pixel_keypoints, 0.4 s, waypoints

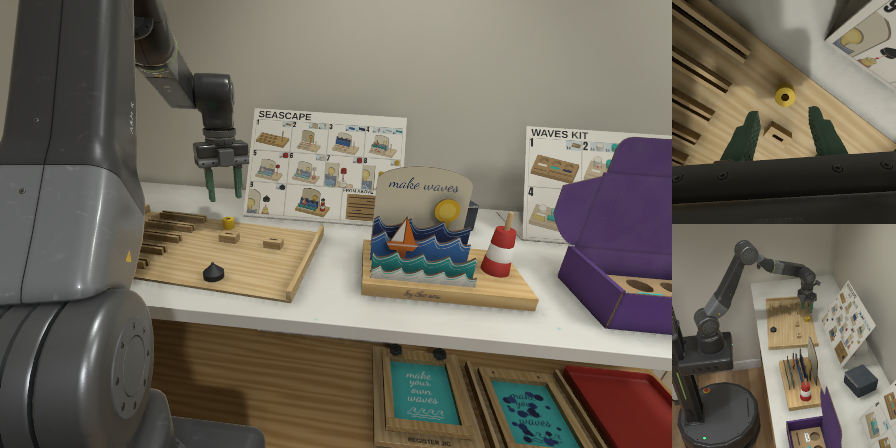R -261 -70 805, -5 91 41, 85 -18 49, 50. Base. Camera 377, 5 -91 -41

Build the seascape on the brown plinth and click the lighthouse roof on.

R388422537377496537406489535
